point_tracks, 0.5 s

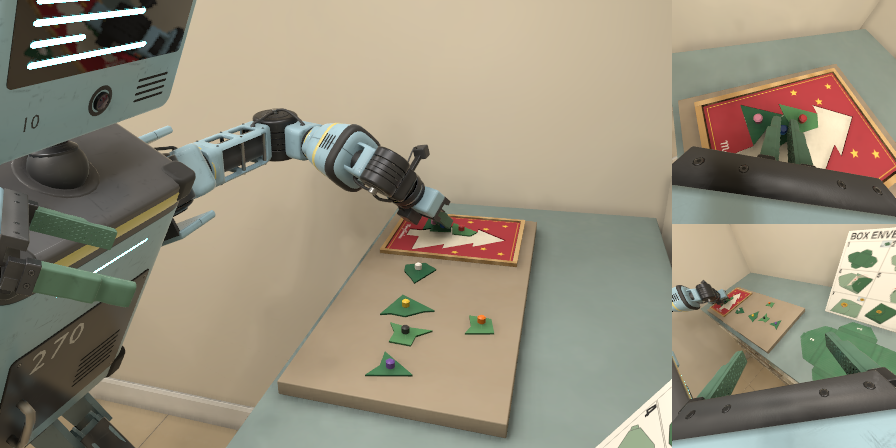R -202 34 537, 80 27 53, 43 35 -83, 110. L 217 -8 1224, 62 41 67, 61 28 -74, 11. Base. Camera 522, -5 -92 -38
0: (-45.4, 224.3, 0.473)
1: (99.9, 233.9, 0.591)
2: (117.7, 293.6, 0.483)
10: (410.1, 192.8, 1.144)
11: (447.6, 221.4, 1.212)
12: (436.4, 217.2, 1.235)
base: (0.000, 0.000, 0.000)

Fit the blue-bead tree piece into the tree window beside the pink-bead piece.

10: (410.4, 194.9, 1.146)
11: (445.9, 222.7, 1.218)
12: (438.6, 219.9, 1.233)
